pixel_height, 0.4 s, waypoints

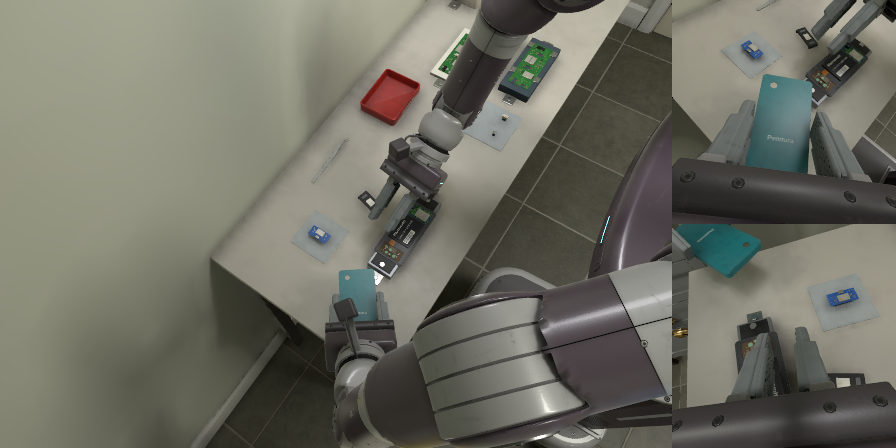R 35 769 354, -52 64 -57, -74 -1 67, 25. L -13 738 194, -3 64 77, 100 1 4, 57. Base. Camera 836, -6 91 41, 100 6 0

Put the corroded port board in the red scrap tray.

R392245043499487499500 L357303098500500500490 B500500500
